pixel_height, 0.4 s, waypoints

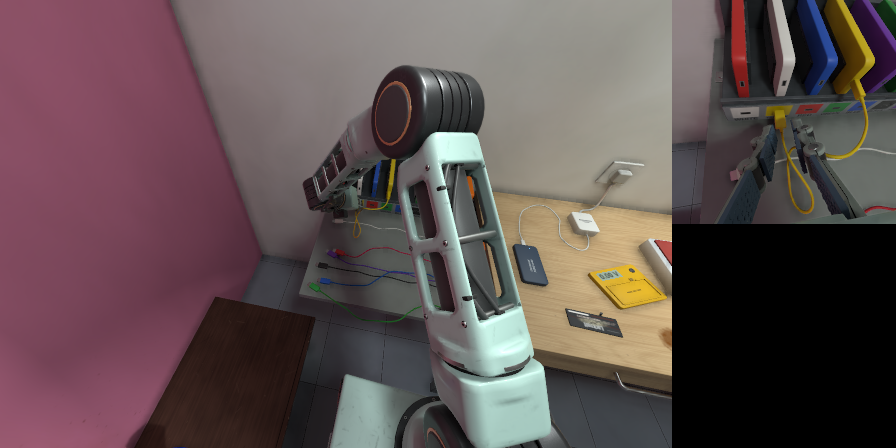R 60 627 620, 35 73 58, 93 -34 -14, 22. Base. Camera 696, 0 76 65, 100 0 0

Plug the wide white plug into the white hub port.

R352209101490447508500 B500500500
